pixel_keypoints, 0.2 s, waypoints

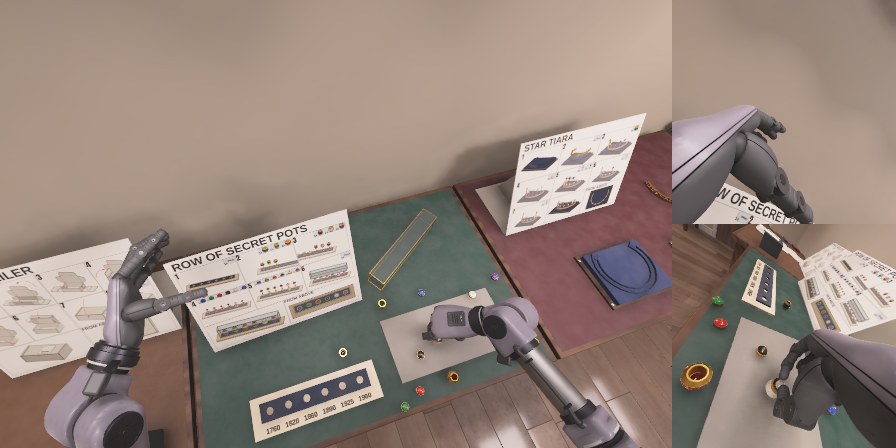R 266 294 804, 0 50 87, -100 -8 5, 1, tips 15 34 109, 22 54 110, 5 45 63, -12 42 56, -28 39 51. L -257 68 503, 73 -52 45, 62 77 -12, 96, tips 15 12 123, 26 -105 124, 5 -106 125, -16 -106 122, -40 -102 103. Base. Head -17 60. Camera 877, 0 -50 -87

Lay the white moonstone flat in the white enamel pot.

R614651503601666503597664502t501508497i500493496m500500500r500500500l500500500 L266630500t500500500
